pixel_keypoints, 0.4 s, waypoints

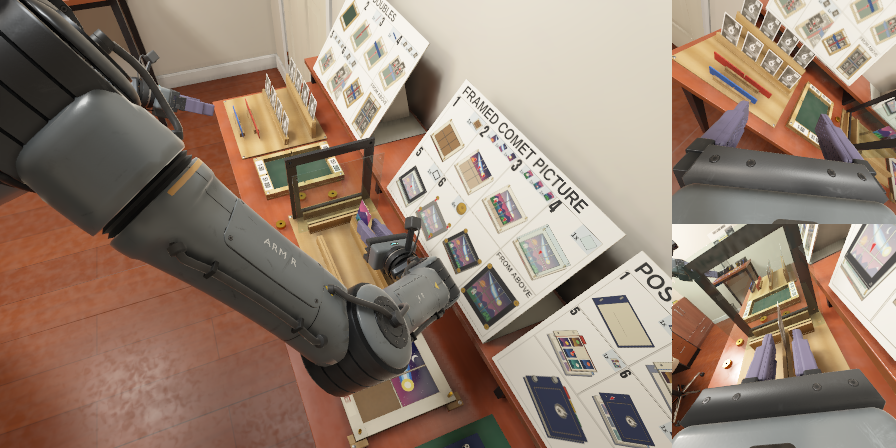R 74 7 914, -39 -51 77, 92 -12 38, 26. L -352 -306 1059, 76 4 65, 60 35 -72, 94. Base. Camera 807, -1 -62 -78

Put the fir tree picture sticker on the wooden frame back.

R558548500527504505535502495 L318308500 B500500500
